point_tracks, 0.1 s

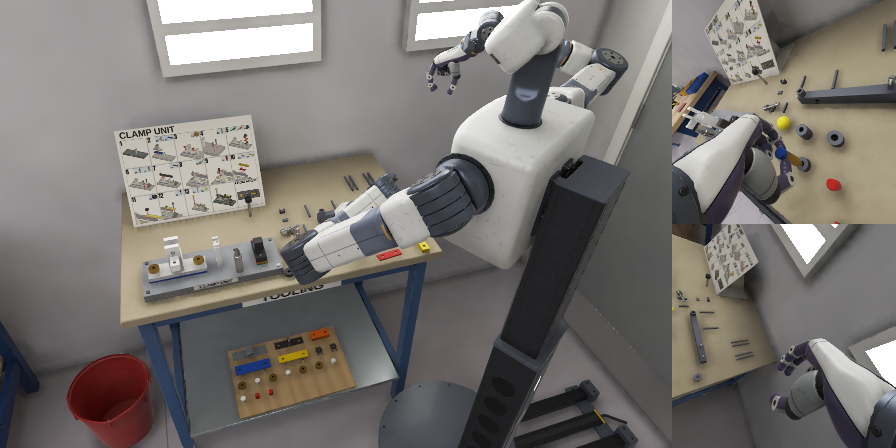R 322 -412 1506, -1 77 64, -85 -35 40, 36, tips 15 21 124, 24 72 125, 6 72 125, -10 40 66, -22 39 59. L 39 24 1468, -1 77 64, 89 30 -34, 4, tips 18 -33 106, 19 -59 108, 6 -45 63, -10 -42 56, -22 -41 51. Base. Camera 1015, 2 -77 -63
0: (447.2, 47.8, 1.429)
1: (449.6, 89.3, 1.494)
2: (432.5, 85.0, 1.517)
3: (0.015, 0.021, 0.124)
4: (0.024, 0.072, 0.125)
5: (0.006, 0.072, 0.125)
6: (-0.010, 0.040, 0.066)
7: (-0.022, 0.039, 0.059)
10: (349.4, 198.8, 1.391)
11: (352.0, 232.4, 1.464)
12: (344.7, 230.0, 1.472)
13: (0.018, -0.033, 0.106)
14: (0.019, -0.059, 0.108)
15: (0.006, -0.045, 0.063)
16: (-0.010, -0.042, 0.056)
17: (-0.022, -0.041, 0.051)
base: (0.000, 0.000, 0.000)

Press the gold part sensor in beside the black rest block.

0: (447.2, 47.8, 1.429)
1: (449.6, 89.4, 1.494)
2: (432.5, 85.0, 1.517)
5: (0.007, 0.072, 0.125)
7: (-0.021, 0.039, 0.059)
10: (349.5, 198.0, 1.390)
11: (351.4, 231.6, 1.463)
12: (345.3, 229.5, 1.470)
13: (0.018, -0.036, 0.105)
14: (0.019, -0.054, 0.106)
16: (-0.010, -0.043, 0.056)
17: (-0.022, -0.042, 0.050)
